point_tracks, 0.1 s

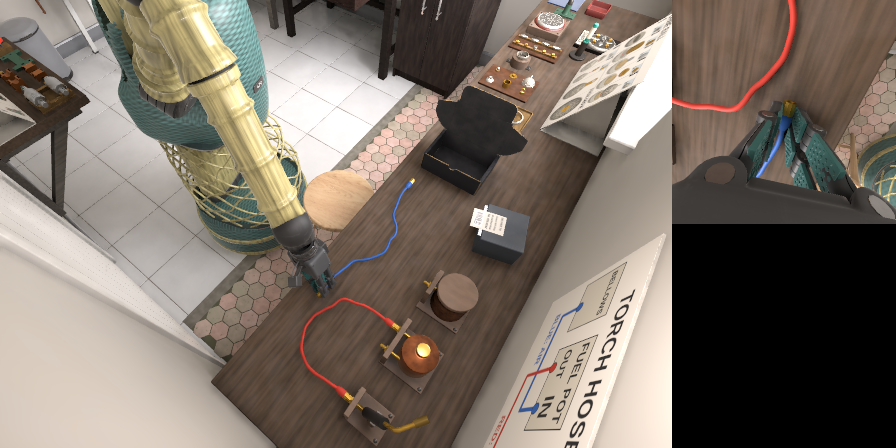R -32 155 915, 26 64 72, -74 -34 58, 15. Base. Camera 889, -2 -51 -86
0: (307.6, 256.3, 0.829)
1: (327.5, 286.3, 0.905)
2: (317.6, 280.4, 0.925)
base: (0.000, 0.000, 0.000)

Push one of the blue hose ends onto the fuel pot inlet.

0: (307.4, 255.7, 0.827)
1: (325.2, 284.5, 0.907)
2: (319.5, 281.1, 0.919)
